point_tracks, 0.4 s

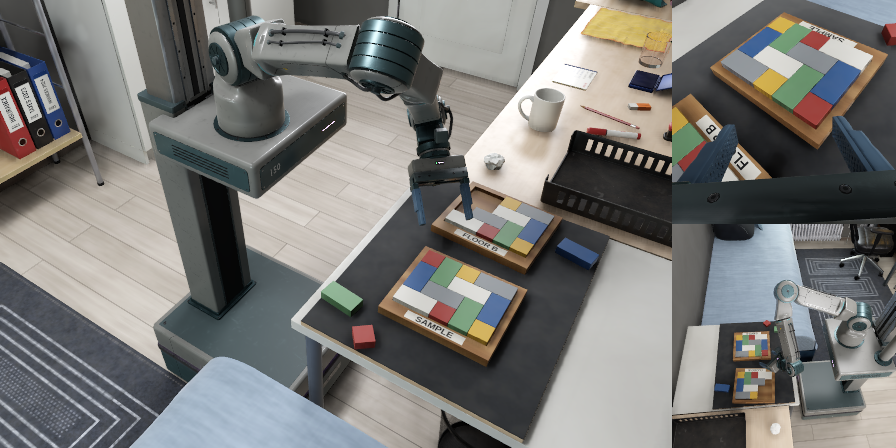R 222 -15 1148, 13 97 -19, -99 11 -12, 87. Base. Camera 852, 0 -74 -67
0: (434.4, 159.3, 1.170)
1: (469.6, 212.6, 1.154)
2: (418.6, 218.5, 1.141)
base: (0.000, 0.000, 0.000)

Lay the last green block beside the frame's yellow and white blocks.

0: (423.3, 170.5, 1.141)
1: (445.0, 231.4, 1.113)
2: (390.5, 225.9, 1.126)
